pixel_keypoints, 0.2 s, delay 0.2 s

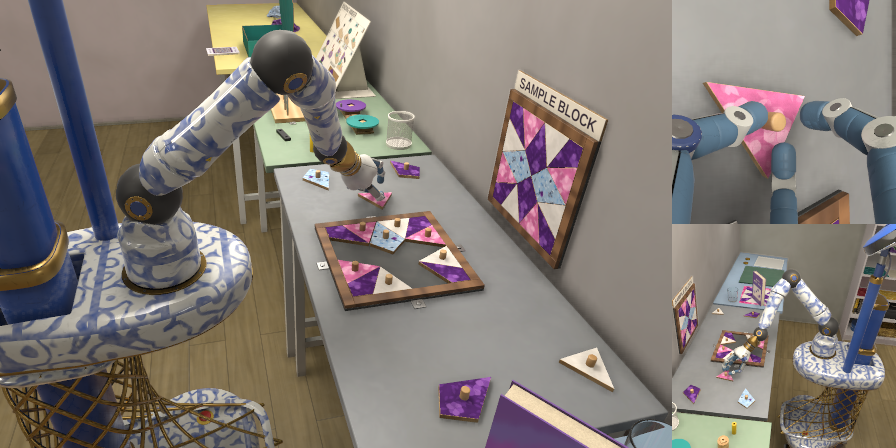R 102 -94 1325, 45 29 84, 89 -12 -44, 26, tips 0 -21 147, 18 11 147, -19 11 147. Base. Camera 685, 2 -84 -55

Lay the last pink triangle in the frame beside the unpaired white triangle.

R522422510534449508548446510t500500500i500500499m500500500
